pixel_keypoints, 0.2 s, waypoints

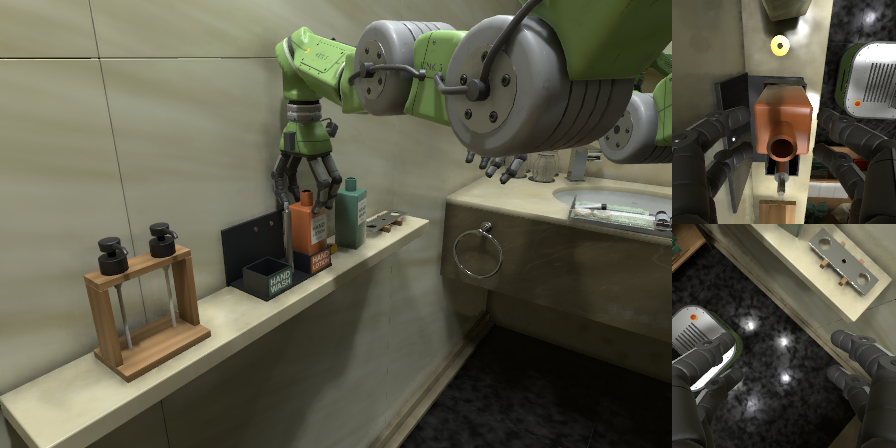R 317 -120 928, -41 85 32, -12 -40 91, 85, tips 18 -51 147, 18 50 147, -18 50 147, -18 -48 147. L -54 -43 832, 0 93 36, 80 22 -56, 58, tips 18 36 146, 18 -38 147, -18 -37 147, -18 36 146. Base. Camera 386, -1 -94 -35

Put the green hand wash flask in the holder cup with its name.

R659321504648415515617391490t500501500i500493500m500493500r500506499 L467342469486449470452436474t500501500i500500500m500499500r500501500 B500500500
